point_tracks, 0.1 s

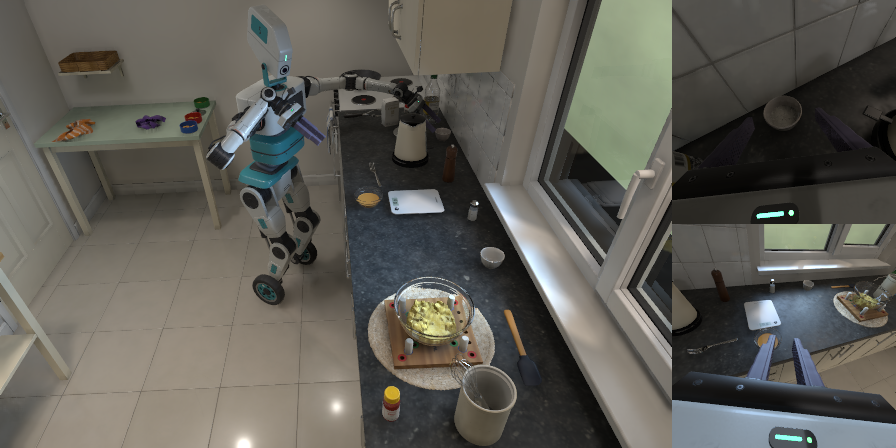R -65 -335 1758, 78 63 8, -39 58 -72, 31. L 524 -521 2336, 73 66 14, -38 57 -73, 111. Base. Camera 2019, -4 -79 -61
0: (294.8, 118.7, 1.748)
1: (321.2, 135.4, 1.776)
2: (315.9, 141.1, 1.739)
10: (418.5, 107.9, 2.319)
11: (431.9, 129.2, 2.288)
12: (437.3, 118.9, 2.384)
base: (0.000, 0.000, 0.000)

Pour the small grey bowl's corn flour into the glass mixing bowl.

0: (294.9, 118.8, 1.748)
1: (321.4, 135.5, 1.777)
2: (315.9, 141.2, 1.739)
10: (421.9, 111.3, 2.324)
11: (435.3, 132.6, 2.294)
12: (440.5, 122.1, 2.389)
